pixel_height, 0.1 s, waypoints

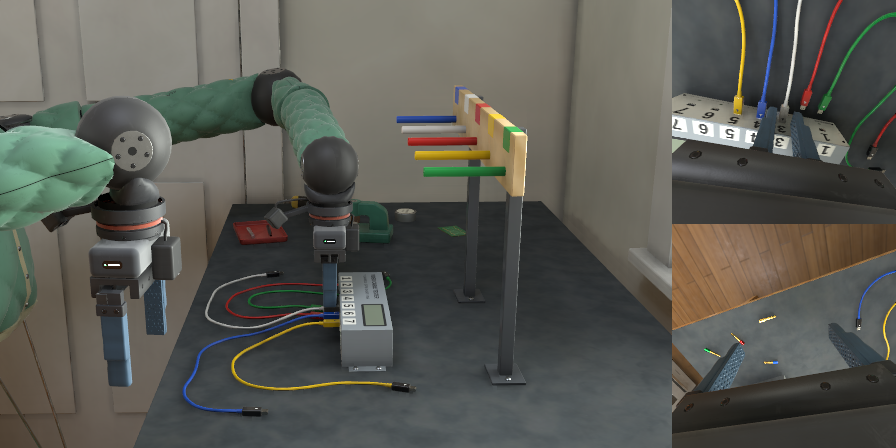R -201 356 786, 0 100 0, 8 0 100, 110. L -12 477 1240, 0 100 0, -1 0 100, 20. Camera 528, 0 28 96, 100 1 0

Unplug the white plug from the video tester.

R138345173500500500500 L329304036500500500500
